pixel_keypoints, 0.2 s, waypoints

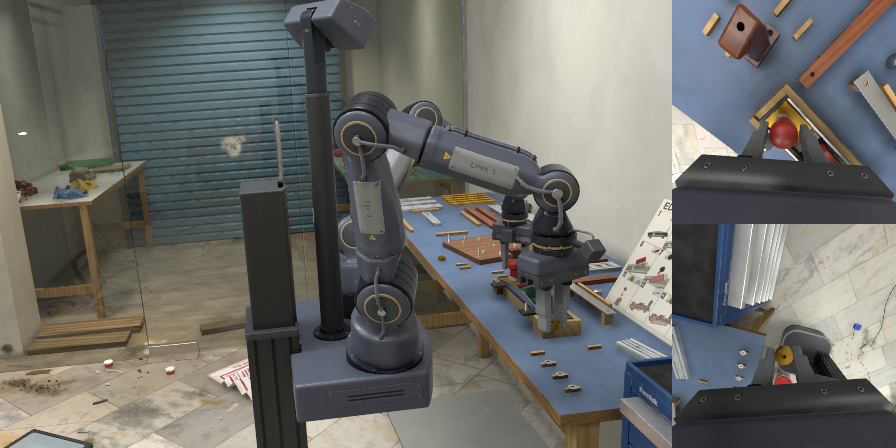R 356 160 1048, 7 97 24, -89 17 -42, 25. L 488 115 1741, 7 97 24, 73 12 -67, 43. Base. Camera 1499, -6 -97 -24

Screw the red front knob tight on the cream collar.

R715539500718641495710645505 L676498501688562508665561493 B500500500
